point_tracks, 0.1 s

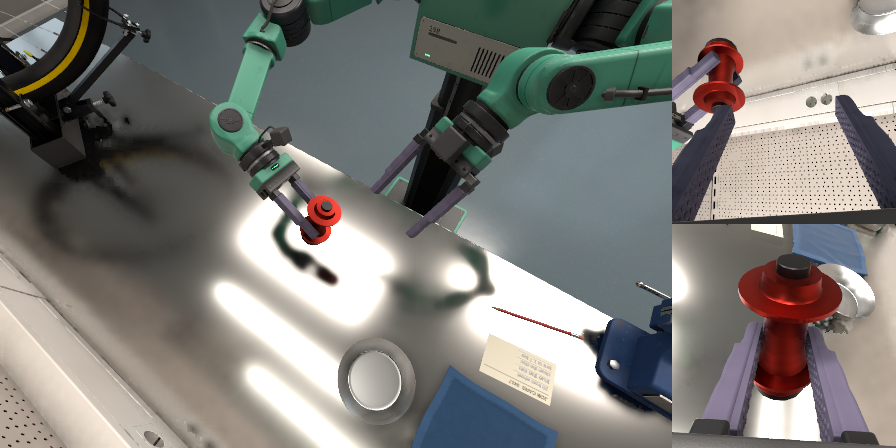R -32 1 567, 66 74 15, -55 61 -57, 33. L 93 -25 472, -62 66 44, 53 76 -39, 80. Camera 1574, -3 -47 -88
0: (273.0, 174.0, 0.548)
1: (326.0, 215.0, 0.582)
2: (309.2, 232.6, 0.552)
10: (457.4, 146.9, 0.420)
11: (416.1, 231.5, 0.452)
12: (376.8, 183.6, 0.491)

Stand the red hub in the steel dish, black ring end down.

0: (287.3, 179.0, 0.548)
1: (334.6, 226.7, 0.559)
2: (327.3, 233.4, 0.549)
10: (455.7, 152.8, 0.426)
11: (411.1, 234.8, 0.452)
12: (374.0, 185.9, 0.493)
